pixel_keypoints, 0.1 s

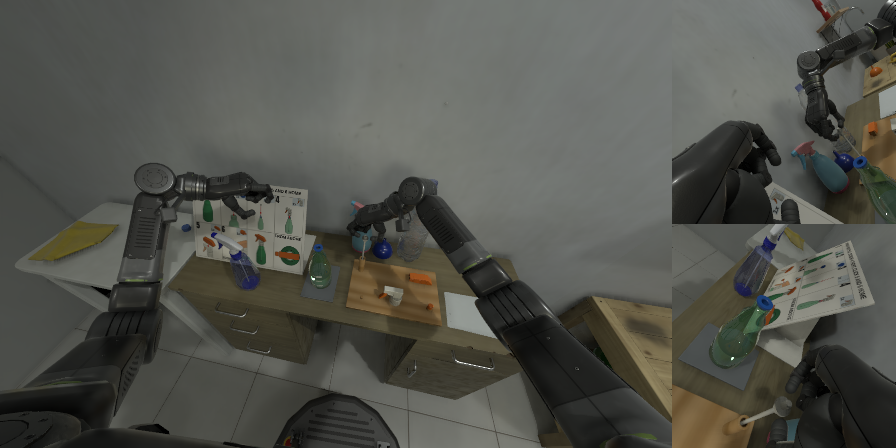R 89 46 689, -2 71 71, -95 -23 21, 17, tips 17 25 107, 17 69 108, 6 44 74, -10 40 66, -22 39 60. L -192 -40 589, 50 48 72, -81 55 20, 23, tips 16 -20 106, 17 -74 107, 6 -44 74, -10 -40 66, -21 -39 59. Base. Head 7 44. Camera 689, 0 -71 -70

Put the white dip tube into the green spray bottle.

R533477500533522501523519498t501505500i501495500m500500500l500500500 L388433500t500500500i500501500m500500500r500500500l499500500 B500500500
